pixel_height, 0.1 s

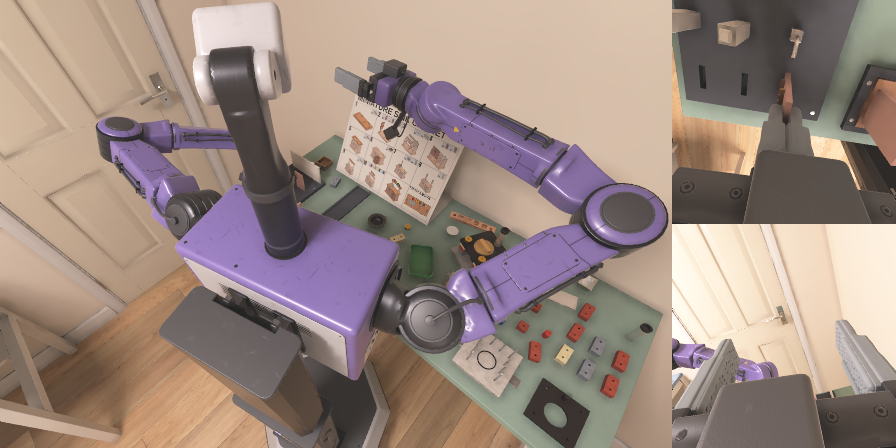R 28 352 711, -70 -3 71, 70 15 70, 94. L -259 793 792, 0 100 0, 72 0 -69, 5. Base. Camera 865, -4 78 63, 100 5 0

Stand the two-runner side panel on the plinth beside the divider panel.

R386086480514488470500 L271190072500500500495 B500500500
